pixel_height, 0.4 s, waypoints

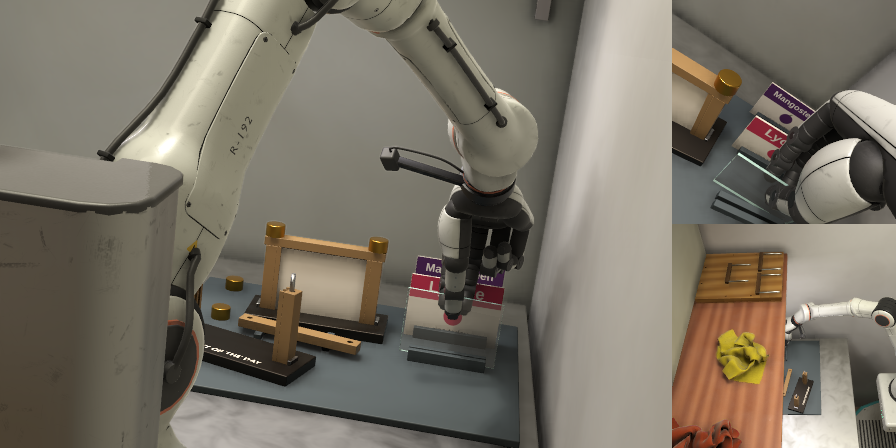R 212 470 1375, 1 100 4, 22 -4 97, 0, tips 22 54 177, 34 76 178, 9 76 178, -14 57 93, -30 56 84. Base. Camera 563, 3 27 96, 99 -12 0

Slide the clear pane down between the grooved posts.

R455285113501500500501t500508498i499497499m500496498r500500493l501501494 B500500500
